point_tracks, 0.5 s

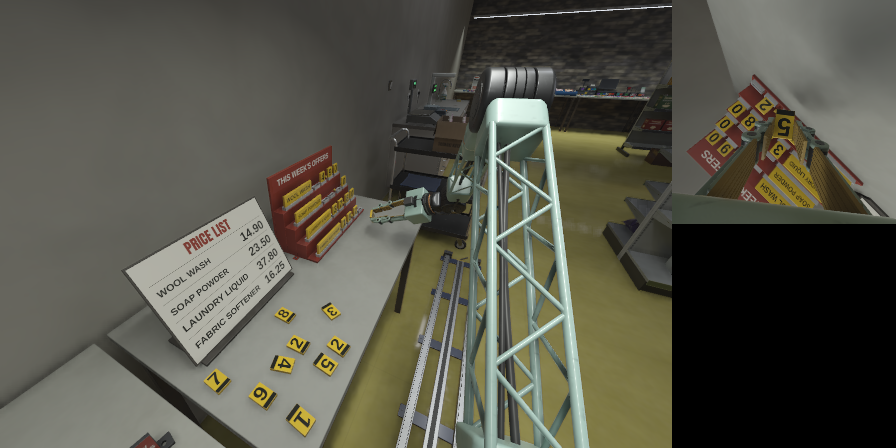R 187 -42 1183, -71 14 69, -18 91 -38, 37. Base. Head -23 32. Camera 689, 0 -85 -53
0: (399.6, 209.0, 1.100)
1: (377.0, 208.1, 1.194)
2: (375.4, 219.5, 1.172)
base: (0.000, 0.000, 0.000)
head: (-0.403, 0.557)

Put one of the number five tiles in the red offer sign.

0: (390.4, 196.5, 1.210)
1: (369.9, 198.0, 1.301)
2: (366.3, 204.5, 1.264)
